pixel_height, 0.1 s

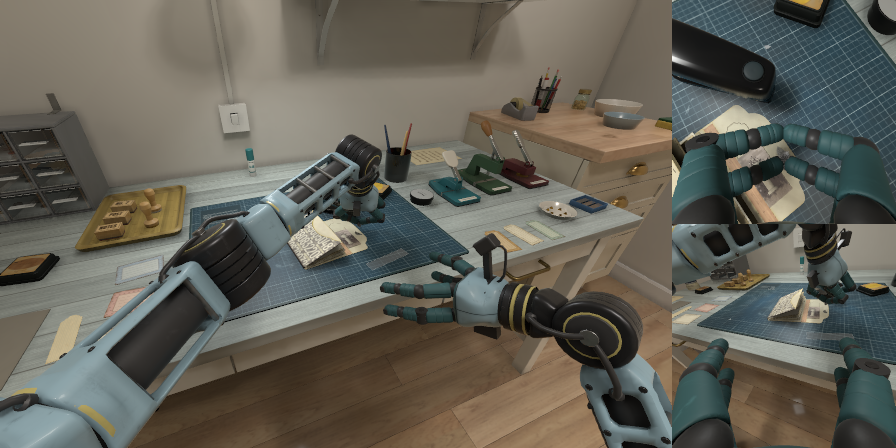R 129 337 353, -66 34 67, 73 10 67, 112, tips 19 -66 131, 19 66 131, -19 66 131, -19 -66 131. L 59 389 633, 9 88 47, 99 0 -17, 0, tips 19 6 108, 19 -7 109, -19 -8 109, -19 9 109. Camera 426, 0 54 84, 100 0 0

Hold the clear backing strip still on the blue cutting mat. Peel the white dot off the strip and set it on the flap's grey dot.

R416281089500500500500t500500500i500500500m500500500r500500500 L358217036500497500500t500499499i500502498m500502499r500497498
